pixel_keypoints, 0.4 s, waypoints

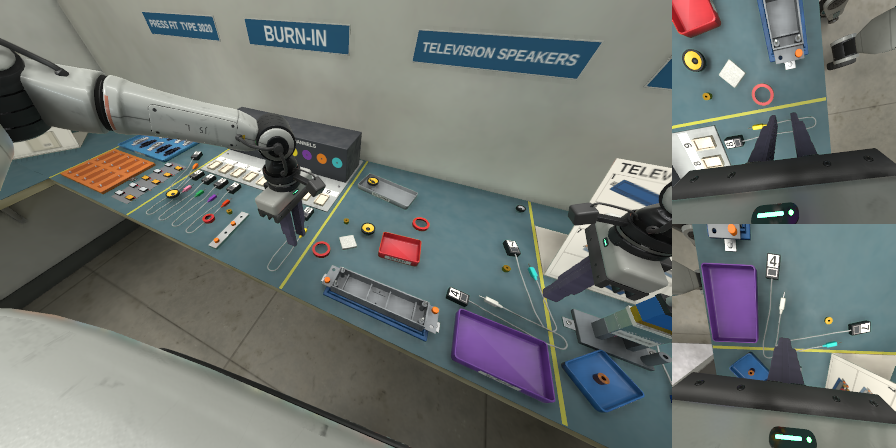R 436 139 449, 0 67 74, 52 -63 57, 0. L -100 30 565, 1 67 74, -47 66 -59, 26. Base. Camera 528, 0 -67 -74

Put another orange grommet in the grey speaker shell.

R768553500715610496715594504 L401436597409497585421481581 B500500500
